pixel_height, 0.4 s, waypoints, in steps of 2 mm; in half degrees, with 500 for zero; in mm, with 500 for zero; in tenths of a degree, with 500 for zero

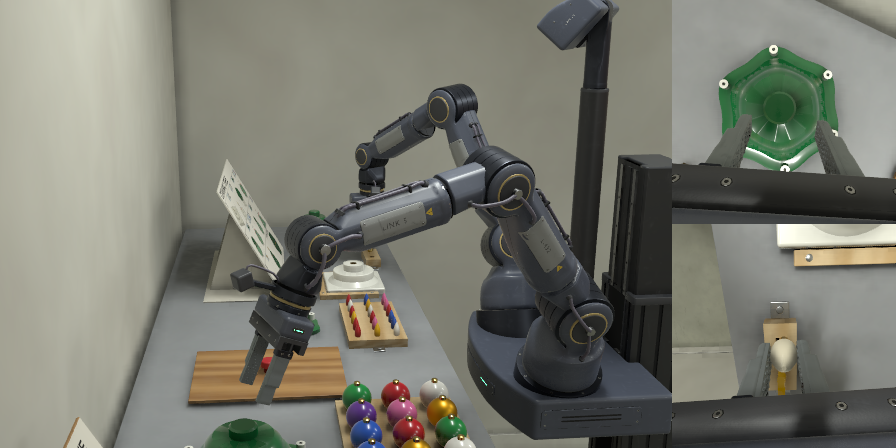R 93 598 2110, 0 100 0, -99 0 -15, 24. L -115 532 1100, -37 91 -17, -42 0 91, 62. Base. Camera 1524, 0 26 97, 100 0 0

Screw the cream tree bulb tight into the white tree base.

R359234484500463500497 L256385496 B500500500
